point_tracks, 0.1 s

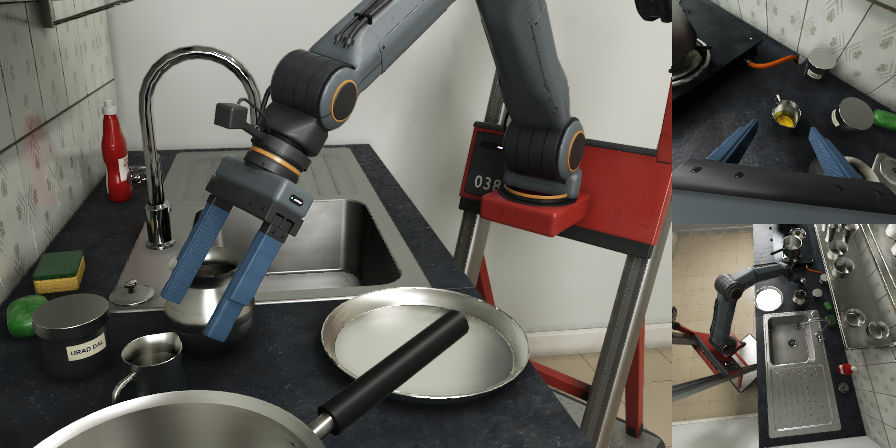R -152 91 661, -47 88 -7, -62 -28 73, 94. Camera 451, 0 -93 -36
0: (247.6, 209.9, 0.669)
1: (219.8, 328.5, 0.619)
2: (172.0, 288.5, 0.702)

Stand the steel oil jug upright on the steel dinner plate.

0: (239.9, 213.7, 0.665)
1: (211.2, 333.2, 0.615)
2: (164.2, 292.4, 0.699)
